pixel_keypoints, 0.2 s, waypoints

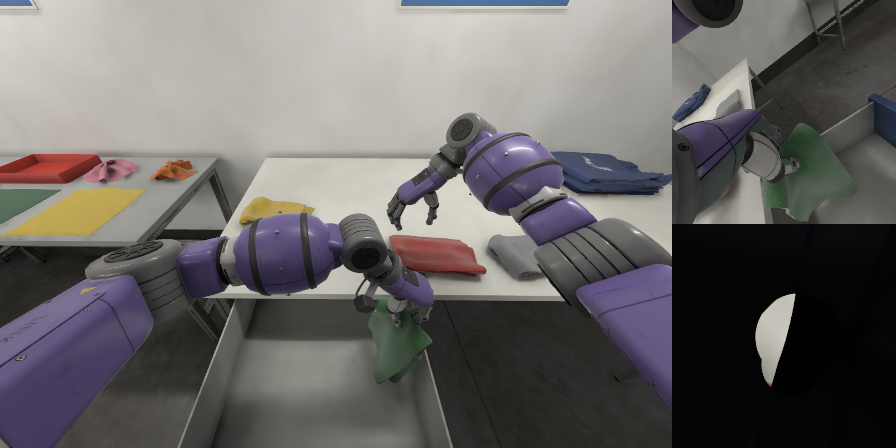R 196 -4 565, 18 75 64, -98 13 11, 59, tips 15 10 124, 21 84 126, 4 84 125, -12 85 122. L 135 189 453, -3 77 64, -100 -2 -2, 5, tips 27 -38 123, 23 -62 126, 6 -55 124, -10 -43 56. Base. Head 0 40. Camera 1290, 0 -76 -65

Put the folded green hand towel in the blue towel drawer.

R579435500594493499559499501t500500500i500500500m500500500r500500500 L573597547556645540565646539t492478491i498515495m500508496r500500500 B500500500
